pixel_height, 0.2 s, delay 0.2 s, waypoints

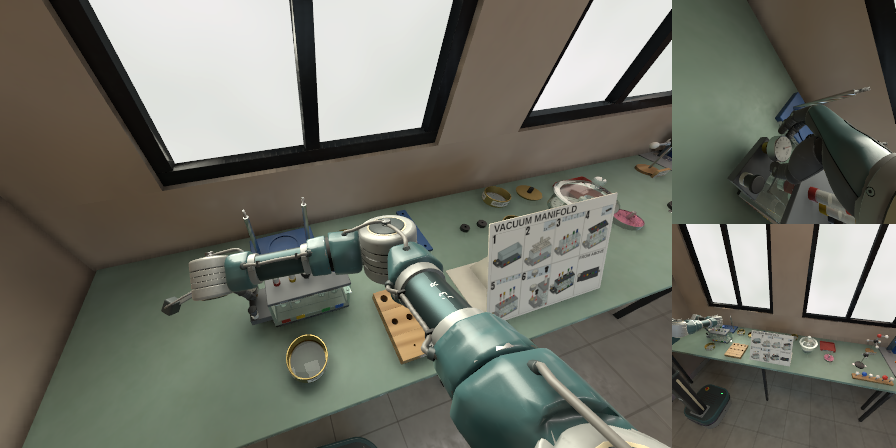R -230 595 339, 28 96 5, -46 9 88, 45, tips 13 16 124, 24 77 125, 6 76 125, -9 40 61, -21 40 55. Base. Head -12 46. Camera 702, 0 72 69, 100 0 0

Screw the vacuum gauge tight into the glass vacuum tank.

R249286109500414501491t501505500i500496500m500497500r499500505l500499505 B500500500 E501500
